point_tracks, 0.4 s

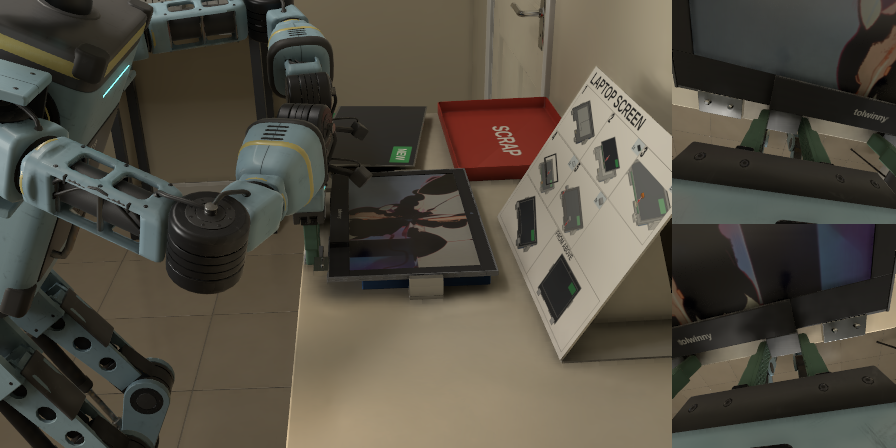R -36 40 1324, 5 89 45, -1 45 -89, 41. L -34 -30 1467, 6 89 45, -1 45 -89, 41. Base. Camera 657, -5 -89 -45
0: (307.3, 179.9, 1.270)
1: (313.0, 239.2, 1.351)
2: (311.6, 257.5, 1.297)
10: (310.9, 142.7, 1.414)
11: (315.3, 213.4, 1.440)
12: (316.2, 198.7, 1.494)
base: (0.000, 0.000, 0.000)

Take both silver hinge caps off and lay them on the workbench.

0: (307.4, 186.4, 1.275)
1: (313.1, 246.5, 1.352)
2: (312.0, 262.0, 1.306)
10: (311.5, 148.6, 1.419)
11: (316.0, 217.7, 1.449)
12: (316.8, 205.3, 1.495)
